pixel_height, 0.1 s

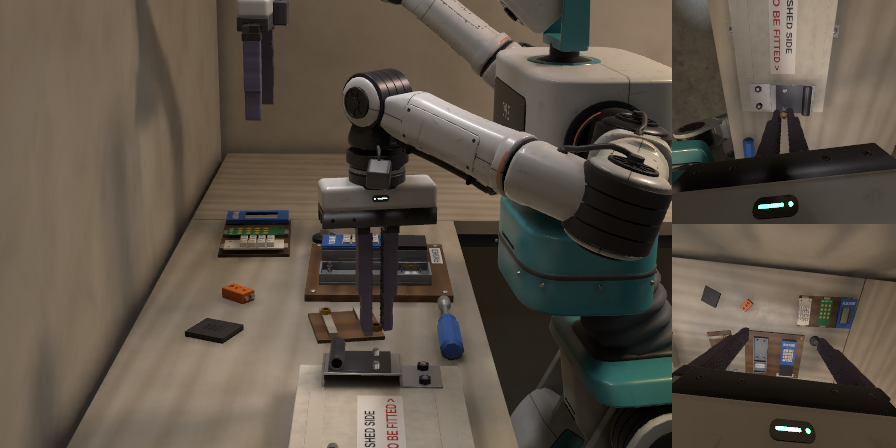R -118 292 1649, 0 100 0, 7 0 100, 128. L 46 460 1170, 0 100 0, -99 0 -13, 12. Base. Camera 560, 0 28 96, 100 0 0

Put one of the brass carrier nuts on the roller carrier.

R259103268 L376321096499499501488
